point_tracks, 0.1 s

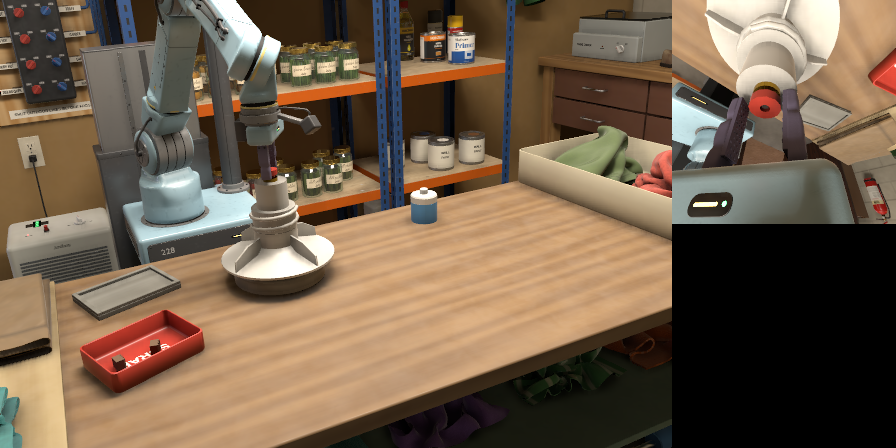R -121 -91 1108, 7 93 37, -13 37 -92, 36. Base. Camera 521, -6 -93 -37
0: (257.9, 102.1, 1.064)
1: (269.3, 166.2, 1.133)
2: (262.0, 175.6, 1.082)
base: (0.000, 0.000, 0.000)

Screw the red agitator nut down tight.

0: (262.8, 101.9, 1.066)
1: (266.2, 166.8, 1.134)
2: (274.5, 174.6, 1.085)
